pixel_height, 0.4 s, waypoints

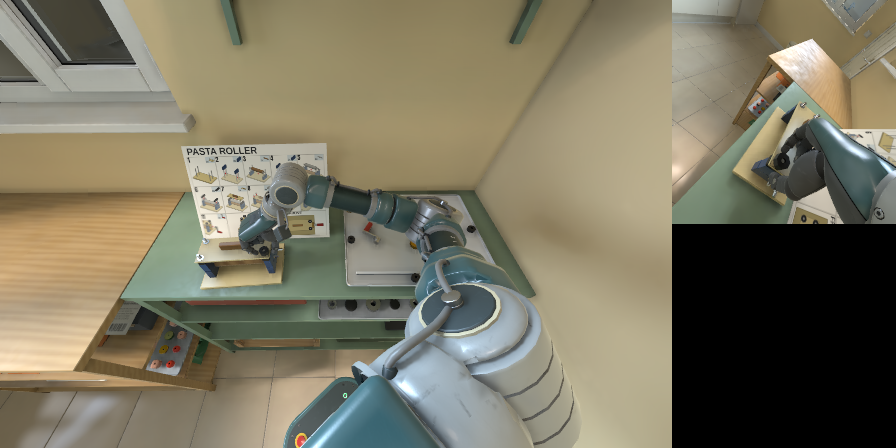R -188 497 323, 4 100 1, -99 4 -13, 19, tips 17 23 124, 15 72 125, 7 43 68, -10 40 60, -22 40 54. Base. Head -39 50. Camera 619, 0 77 64, 100 0 0

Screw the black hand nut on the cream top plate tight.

R263249123497410501501t498499500i500499500m499500505r500500503l501499504 B500500500
